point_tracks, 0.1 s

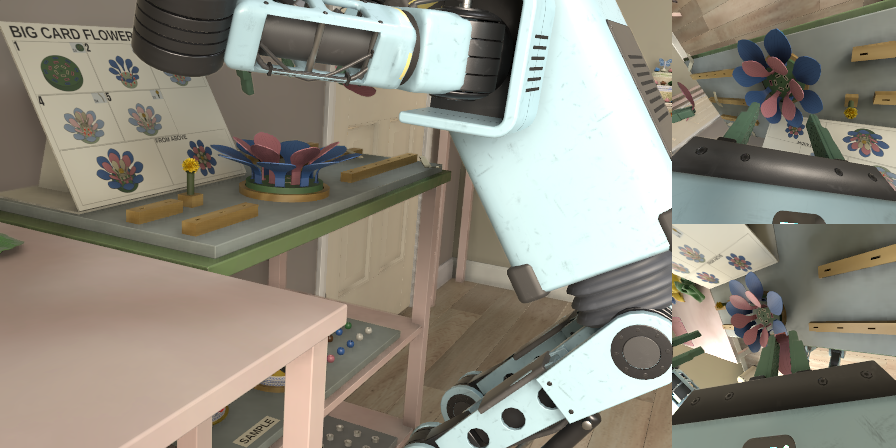R 13 -287 1405, -40 90 -20, 32 34 89, 15. L -105 -228 1126, 6 74 67, -78 45 -43, 66. Base. Camera 1085, 5 -97 -25
0: (365.7, 22.6, 1.429)
1: (338.8, 70.0, 1.389)
2: (344.4, 79.3, 1.420)
10: (256.9, 2.7, 1.045)
11: (243.8, 86.0, 1.107)
12: (289.6, 65.8, 1.144)
base: (0.000, 0.000, 0.000)

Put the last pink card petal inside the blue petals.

0: (366.3, 28.6, 1.434)
1: (335.5, 70.0, 1.384)
2: (340.8, 80.7, 1.410)
10: (261.6, 8.5, 1.046)
11: (253.6, 89.4, 1.118)
12: (294.2, 62.4, 1.154)
